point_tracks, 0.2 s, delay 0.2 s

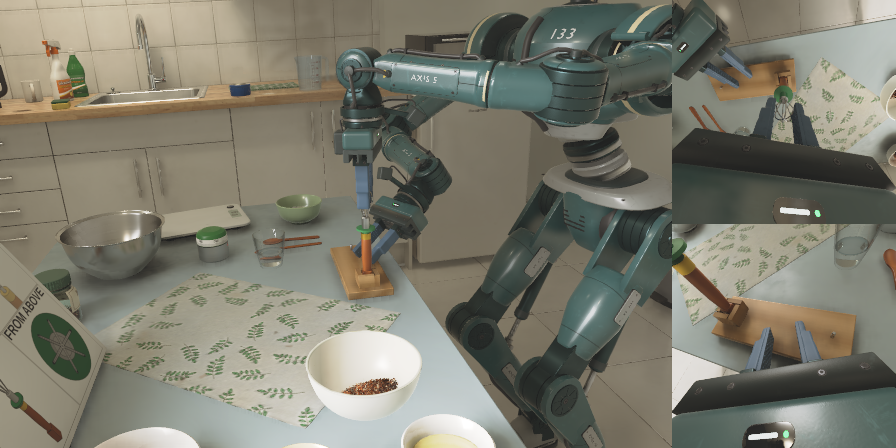R 58 55 1075, -65 72 -25, -58 -25 78, 32. L 48 -42 934, 5 94 33, -20 33 -92, 24. Base. Camera 450, -5 -94 -34
0: (404.4, 207.3, 1.105)
1: (374.0, 256.2, 1.055)
2: (357.2, 248.2, 1.095)
10: (361.7, 125.1, 0.894)
11: (362.1, 201.6, 0.914)
12: (366.1, 193.8, 0.954)
base: (0.000, 0.000, 0.000)

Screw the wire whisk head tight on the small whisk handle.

0: (404.1, 209.7, 1.107)
1: (374.1, 259.2, 1.059)
2: (357.3, 251.1, 1.099)
10: (361.9, 126.5, 0.894)
11: (361.6, 204.3, 0.907)
12: (366.8, 193.5, 0.962)
